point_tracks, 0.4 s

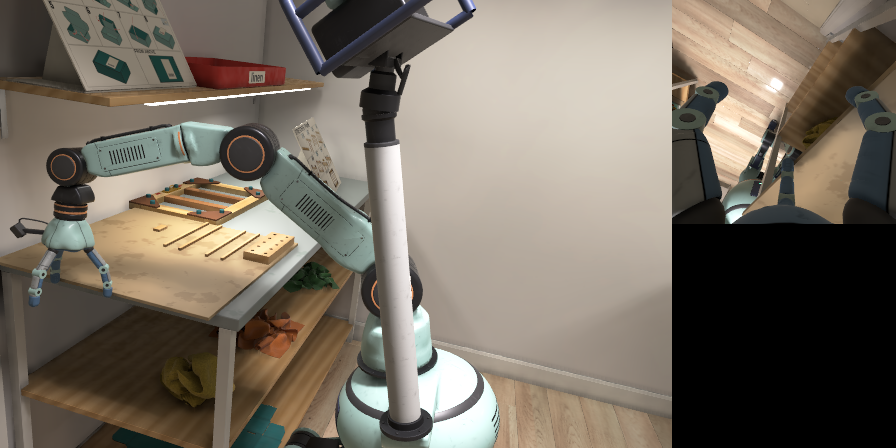R -547 133 1076, -16 97 16, 26 -12 96, 140, tips 0 -75 147, 65 46 145, -65 45 145. Base. Camera 534, 12 -95 -31
0: (68.1, 231.1, 1.056)
1: (31.9, 299.1, 1.000)
2: (91.3, 280.1, 1.152)
3: (0.000, -0.075, 0.147)
4: (0.065, 0.046, 0.145)
5: (-0.065, 0.045, 0.145)
base: (0.000, 0.000, 0.000)

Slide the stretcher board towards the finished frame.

0: (68.7, 230.3, 1.058)
1: (33.1, 298.4, 1.002)
2: (92.0, 278.9, 1.155)
4: (0.065, 0.039, 0.146)
5: (-0.065, 0.051, 0.143)
